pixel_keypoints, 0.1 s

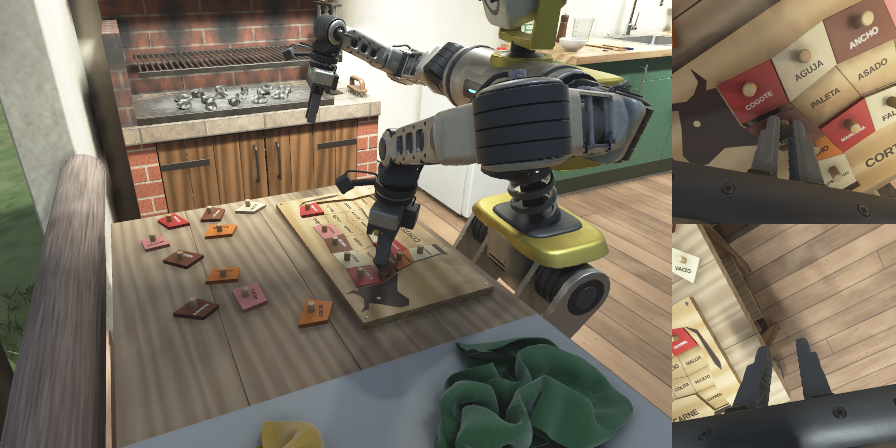R -63 -272 1217, -24 87 42, -16 -46 87, 25. L 84 54 863, -9 82 57, 37 -51 78, 11. Base. Camera 498, 0 -88 -47

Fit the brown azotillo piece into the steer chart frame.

R485266500 L555461500547539498543551503 B500500500
